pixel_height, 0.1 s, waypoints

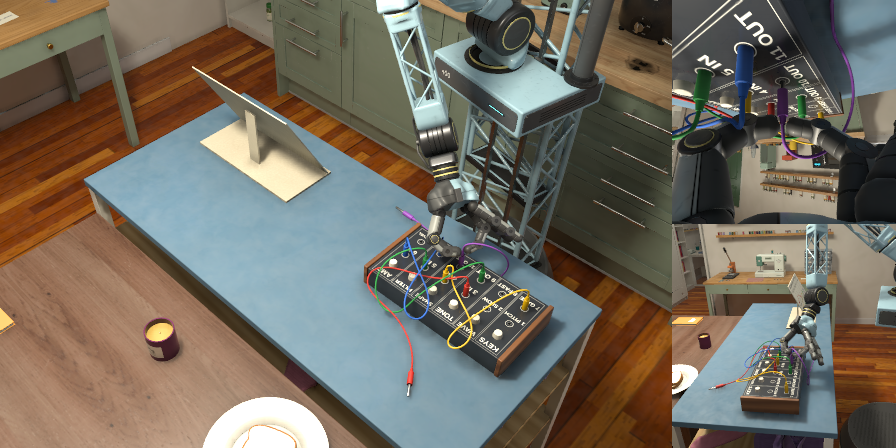R 293 1211 1126, 21 69 -69, 97 -7 23, 6, tips 0 -17 158, 30 125 157, 0 12 160, -30 124 157. Base. Camera 1325, 0 70 71, 100 0 0

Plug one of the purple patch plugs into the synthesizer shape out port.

R462253113499500500494t500510494i500496503m500485492r500497503 B500500500
